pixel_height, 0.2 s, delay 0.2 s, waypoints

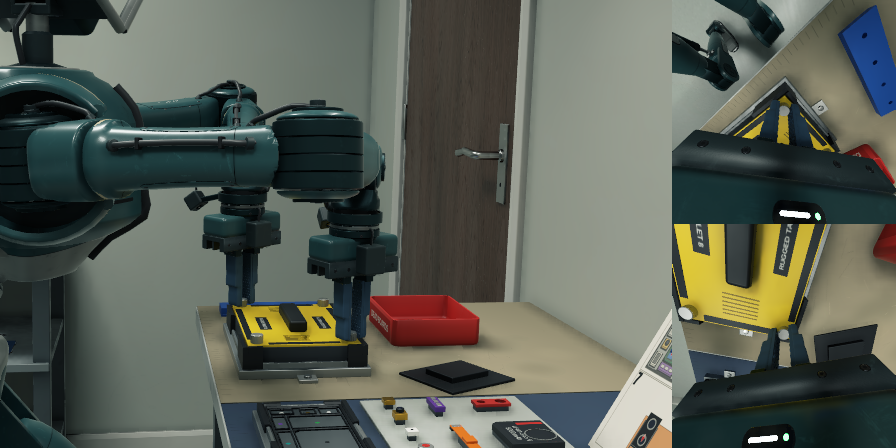R 29 313 1251, 0 100 0, 79 0 61, 15. L -127 313 1426, 1 100 1, 67 -1 74, 14. Base. Camera 371, 0 14 99, 100 -3 0

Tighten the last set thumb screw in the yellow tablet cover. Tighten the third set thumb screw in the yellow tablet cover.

R350327058499550500510 L241295057501550500511 B500500500
